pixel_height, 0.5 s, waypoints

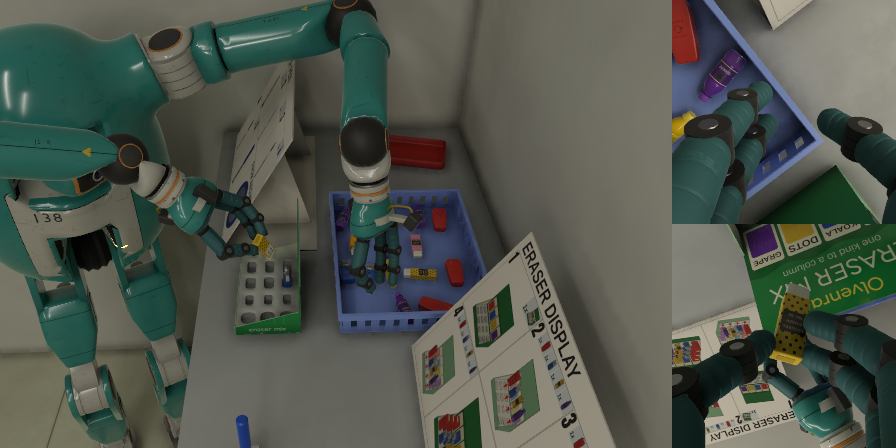R -122 667 738, 71 70 7, 14 -23 96, 15, tips 0 -14 145, 12 20 147, -12 17 146. L 84 729 725, 15 97 -21, -61 -8 -79, 26, tips 0 29 143, 12 -16 156, -12 -12 156. Base. Camera 862, 1 65 76, 100 -2 0

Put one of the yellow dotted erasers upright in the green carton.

R260261112444454486486t500505498i500500500m500492498 L409284089539572478501t500500501i500499500m500500500 B500500500
